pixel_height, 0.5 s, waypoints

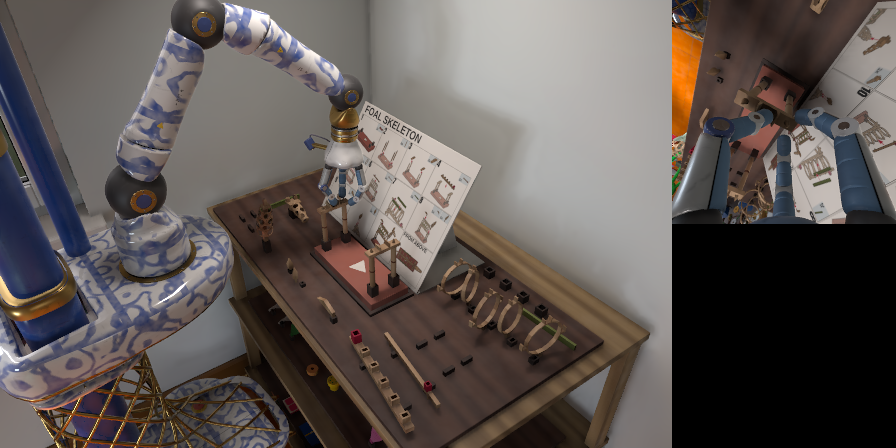R -25 667 1065, -8 100 -5, 86 9 51, 30, tips 0 -23 147, 20 11 146, -20 11 146. Base. Camera 833, -3 57 82, 100 6 0

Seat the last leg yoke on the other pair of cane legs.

R340187192500501499502t500499501i501501500m499501500 B500500500
